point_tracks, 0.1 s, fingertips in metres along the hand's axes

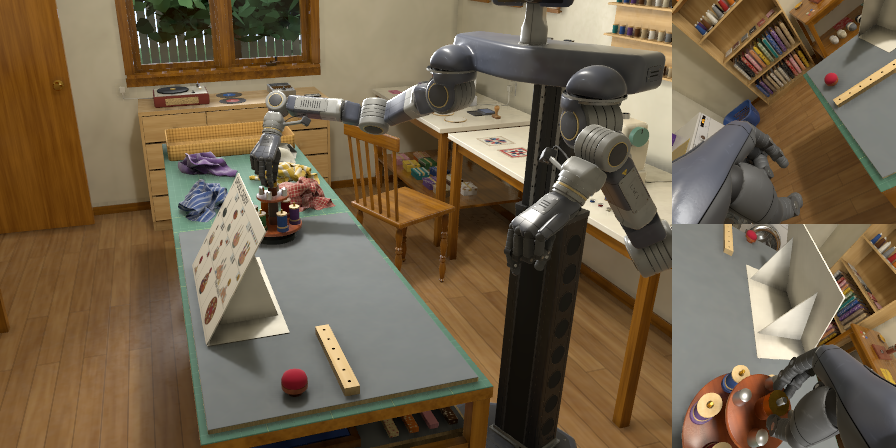R -196 -130 1955, 2 92 40, -33 38 -87, 25, tips 14 26 125, 24 66 126, 7 66 126, -10 40 66, -21 39 60. L 340 74 1148, 2 92 39, 94 -15 32, 19, tips 15 -23 124, 15 -70 125, 7 -43 74, -10 -40 66, -21 -39 60. Base. Camera 841, -2 -92 -39
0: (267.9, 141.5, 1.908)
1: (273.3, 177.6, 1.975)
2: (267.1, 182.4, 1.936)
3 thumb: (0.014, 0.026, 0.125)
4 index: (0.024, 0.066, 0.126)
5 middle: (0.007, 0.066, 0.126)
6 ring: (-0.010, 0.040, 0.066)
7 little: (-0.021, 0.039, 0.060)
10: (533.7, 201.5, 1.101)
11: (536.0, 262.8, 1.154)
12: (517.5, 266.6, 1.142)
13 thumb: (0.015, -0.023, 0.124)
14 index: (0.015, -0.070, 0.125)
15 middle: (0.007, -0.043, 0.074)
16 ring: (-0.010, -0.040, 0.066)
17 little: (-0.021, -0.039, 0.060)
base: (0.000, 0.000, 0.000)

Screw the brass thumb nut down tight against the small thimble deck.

0: (268.1, 141.8, 1.908)
1: (273.6, 178.9, 1.966)
2: (266.9, 181.5, 1.946)
3 thumb: (0.015, 0.036, 0.122)
4 index: (0.023, 0.061, 0.124)
5 middle: (0.006, 0.062, 0.123)
6 ring: (-0.010, 0.040, 0.063)
7 little: (-0.020, 0.040, 0.058)
10: (533.9, 201.7, 1.101)
11: (536.1, 262.9, 1.154)
12: (517.6, 266.7, 1.142)
14 index: (0.015, -0.071, 0.125)
15 middle: (0.007, -0.043, 0.075)
17 little: (-0.021, -0.039, 0.059)
